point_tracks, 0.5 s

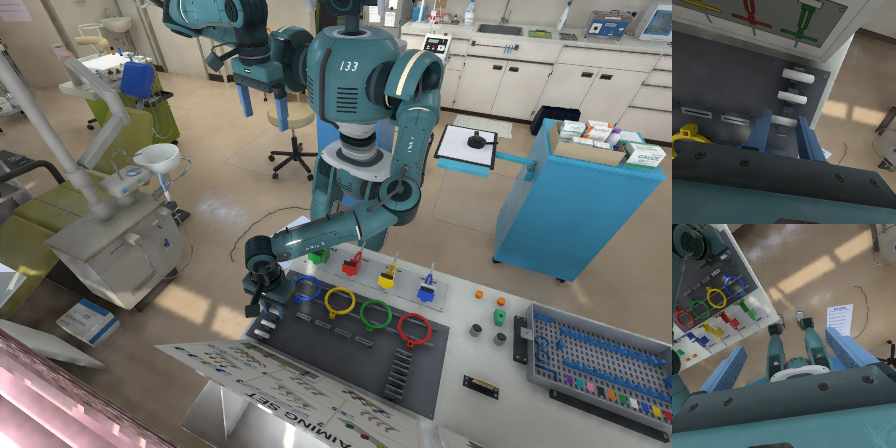R -163 -244 704, 0 73 69, -78 -43 46, 110. L -151 214 759, 0 73 68, -92 -27 29, 34. Base. Camera 1533, 0 -73 -69
0: (254.5, 59.8, 0.622)
1: (284.0, 124.7, 0.675)
2: (245.9, 109.5, 0.734)
10: (266.7, 280.0, 0.677)
11: (265.0, 305.6, 0.767)
12: (283.7, 313.2, 0.751)
base: (0.000, 0.000, 0.000)

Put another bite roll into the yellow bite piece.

0: (254.6, 59.8, 0.622)
1: (284.1, 124.7, 0.675)
2: (246.0, 109.5, 0.734)
10: (304.6, 251.8, 0.651)
11: (304.5, 283.8, 0.736)
12: (312.0, 286.5, 0.730)
